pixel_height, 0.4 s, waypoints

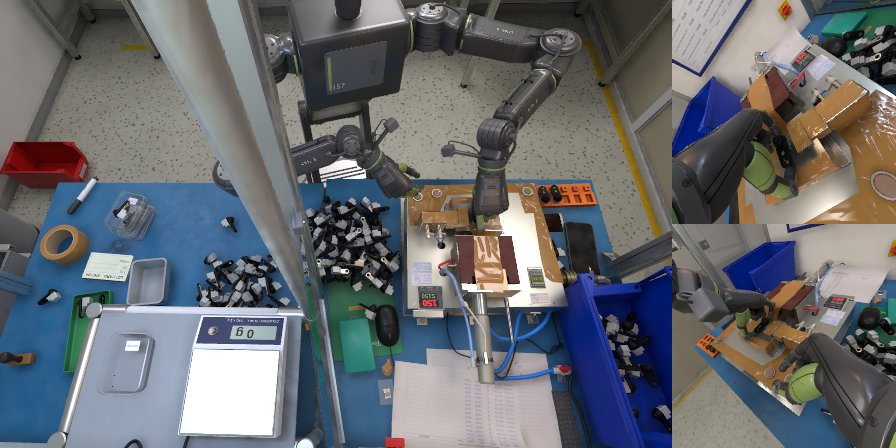R 189 857 510, 68 65 34, 33 14 -93, 6, tips 15 32 125, 15 61 125, 6 44 74, -10 41 66, -22 39 60. L 334 888 422, 10 99 -1, 4 0 100, 34, tips 15 -13 111, 15 -80 110, 6 -44 64, -10 -42 58, -22 -41 52. Base. Camera 1014, -3 91 41, 100 3 0

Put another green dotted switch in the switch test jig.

R417179157500500500499t500500500i500501500m500500500r500500499l500500500 L475214125500500500506t499504507i500496507m500500500r500501500l500500500 B500500500
